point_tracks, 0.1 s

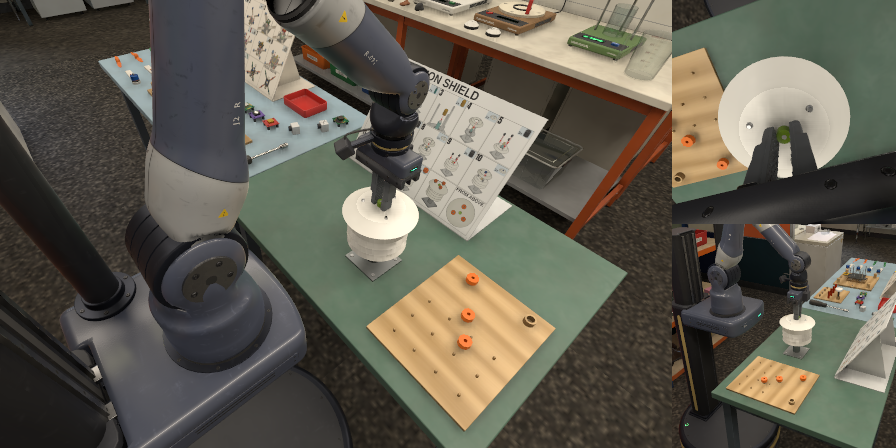R 86 -45 690, -2 70 72, -64 -56 53, 15. Base. Camera 644, 2 -69 -72
0: (388.7, 145.3, 0.604)
1: (387.1, 204.3, 0.681)
2: (374.1, 194.5, 0.700)
base: (0.000, 0.000, 0.000)

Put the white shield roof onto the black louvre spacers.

0: (388.0, 148.7, 0.610)
1: (383.7, 204.7, 0.691)
2: (376.3, 199.1, 0.701)
